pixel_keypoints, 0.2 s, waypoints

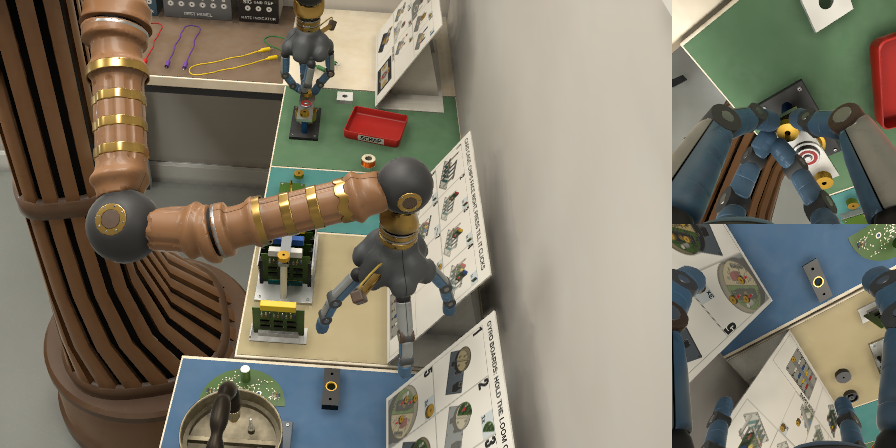R 85 154 1266, -5 74 67, -21 -66 72, 195, tips 0 -110 179, 109 0 179, 0 109 179, -109 0 179. L -79 -360 2017, -5 74 67, 98 -9 17, 18, tips 0 21 180, 19 0 178, 9 -16 176, -6 -14 170. Base. Camera 1973, 5 -74 -67

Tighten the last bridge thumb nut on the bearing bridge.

R556561500 L472240500480299500463300499t500498499i503497500m494496501r486516507 B500500500
